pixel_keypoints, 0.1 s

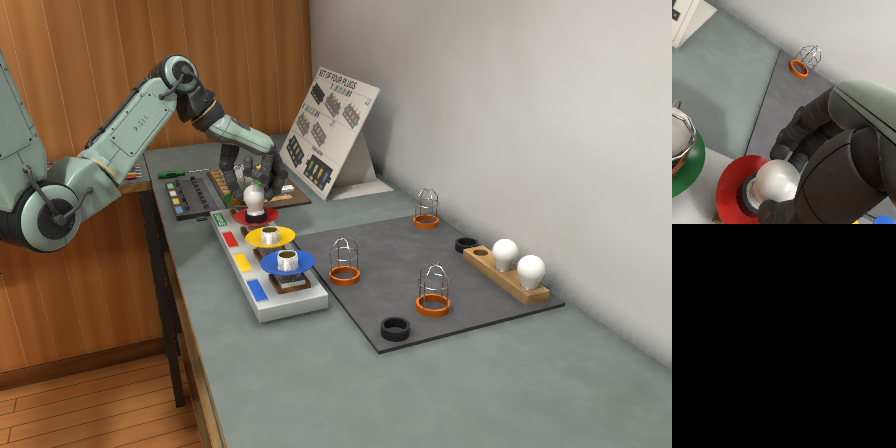R -163 -65 1142, 3 91 40, 98 -10 18, 37, tips 19 28 148, 31 84 150, 8 84 150, -13 51 68. Base. Camera 512, -3 -92 -39

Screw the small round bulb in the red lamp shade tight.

R412362503407450509428450495t500503500i499499500m500498500r500500500
